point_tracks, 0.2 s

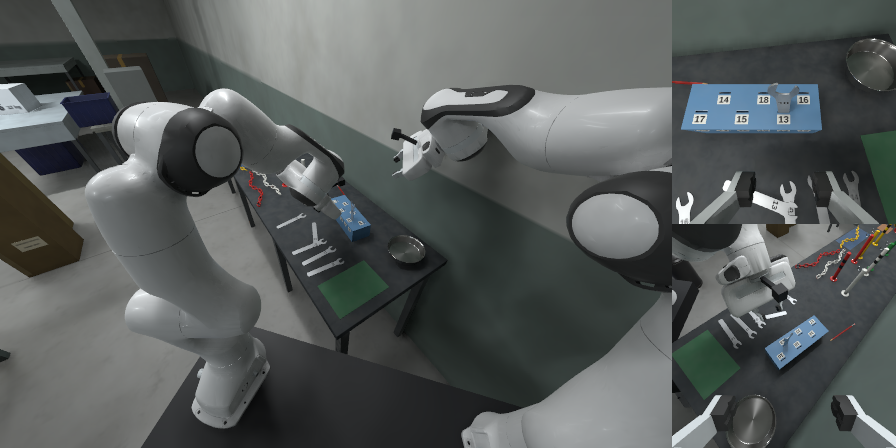R 206 -195 768, -66 39 65, 20 -74 64, 80. L -11 -70 918, 55 40 73, 43 61 -66, 47. Camera 741, 0 -74 -68
0: (428.8, 143.5, 0.690)
1: (395.6, 174.1, 0.736)
2: (396.5, 157.1, 0.800)
10: (313.9, 190.7, 0.830)
11: (336.0, 210.5, 0.895)
12: (328.9, 201.2, 0.940)

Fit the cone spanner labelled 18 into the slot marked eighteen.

0: (428.8, 143.5, 0.690)
1: (395.6, 174.1, 0.736)
2: (396.4, 157.1, 0.800)
10: (313.8, 191.4, 0.832)
11: (336.3, 210.7, 0.897)
12: (329.2, 201.4, 0.942)
